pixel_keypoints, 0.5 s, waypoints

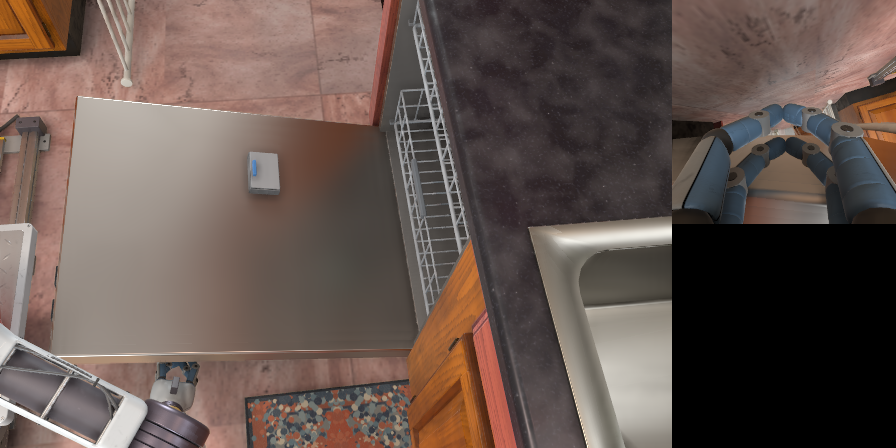R -361 314 1438, -6 -53 84, -96 -21 -20, 0, tips 18 -7 146, 18 6 146, -18 7 146, -18 -5 146. Base. Camera 1640, 4 -45 -89

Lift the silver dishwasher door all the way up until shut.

R332745426352674423343670422t500503499i500496499m500499499r500505499 B500499500
